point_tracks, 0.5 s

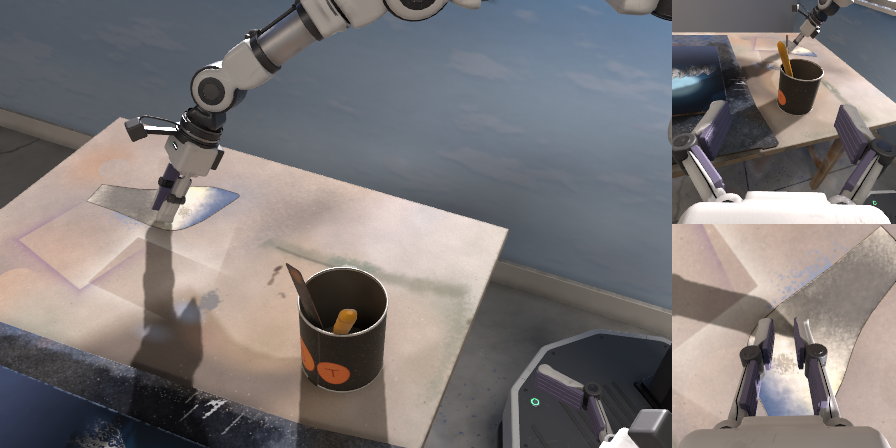R -272 -26 1039, -47 79 38, -46 -59 66, 20. L 146 166 570, -71 -36 61, 69 -53 50, 96. Camera 698, 0 -74 -67
0: (192.6, 142.7, 0.993)
1: (166.7, 213.7, 1.026)
2: (159.5, 199.2, 1.053)
10: (640.5, 498.3, 0.498)
11: (539.0, 371.1, 0.599)
12: (463.9, 461.2, 0.542)

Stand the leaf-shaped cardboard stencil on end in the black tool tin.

0: (204.6, 134.7, 1.016)
1: (179.4, 204.3, 1.051)
2: (172.1, 190.3, 1.077)
10: (640.8, 499.1, 0.498)
11: (539.2, 371.7, 0.599)
12: (464.1, 461.9, 0.541)
